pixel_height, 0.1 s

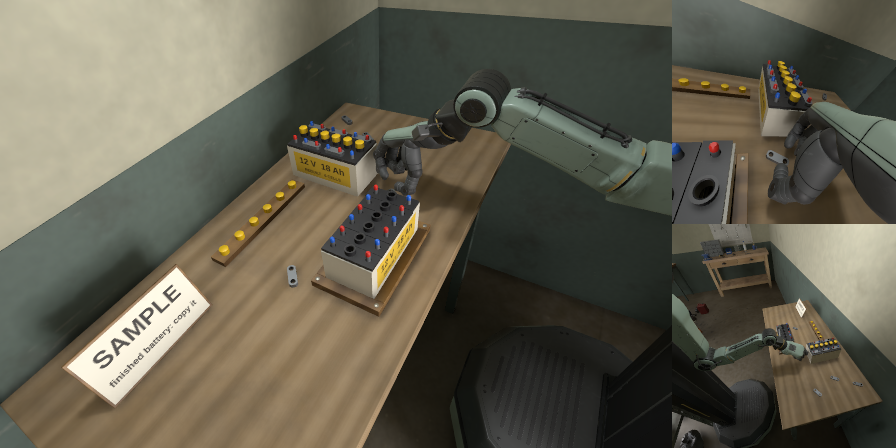R 72 501 619, -25 96 -14, -48 0 88, 17, tips 22 30 129, 23 80 130, 8 52 89, -13 48 80. Base. Camera 539, -6 70 71, 100 9 0

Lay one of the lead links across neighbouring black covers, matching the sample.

R390186031501500501497t500502500i500498500m500500500r500500500 B500500500
